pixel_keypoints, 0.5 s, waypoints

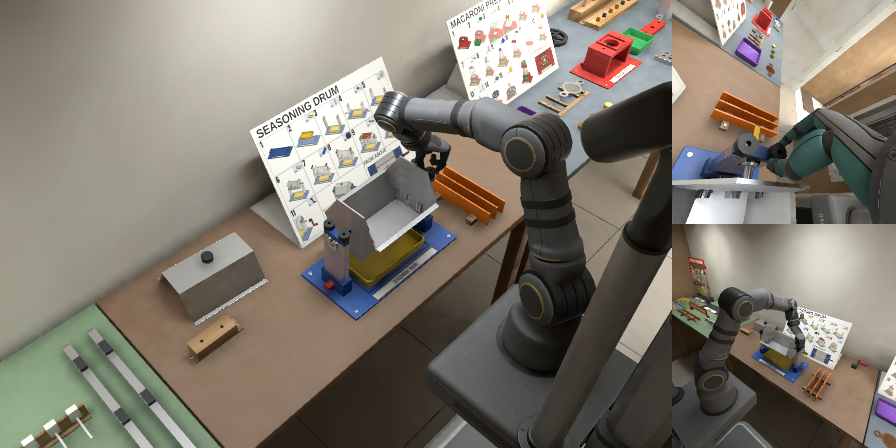R 208 -117 1398, -1 69 72, 96 -20 21, 9, tips 12 24 104, 13 53 105, 6 37 53. Base. Camera 1116, -1 -69 -72

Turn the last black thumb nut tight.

R599354500590416506596423493t502512497i502487496m500500500 B500500500
